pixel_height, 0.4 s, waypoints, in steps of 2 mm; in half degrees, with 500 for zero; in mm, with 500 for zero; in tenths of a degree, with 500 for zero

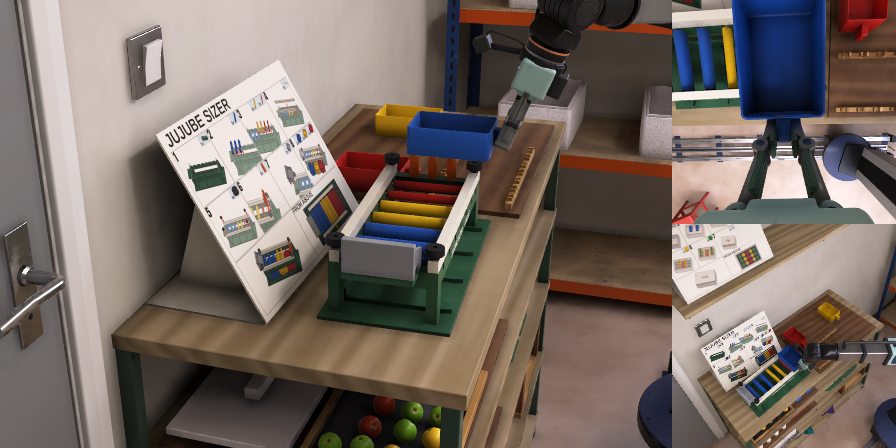R 259 487 1423, -33 94 11, 30 -1 96, 15. Base. Camera 1526, 0 41 91, 100 1 0

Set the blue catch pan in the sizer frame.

R539163519499499500485 B500500500
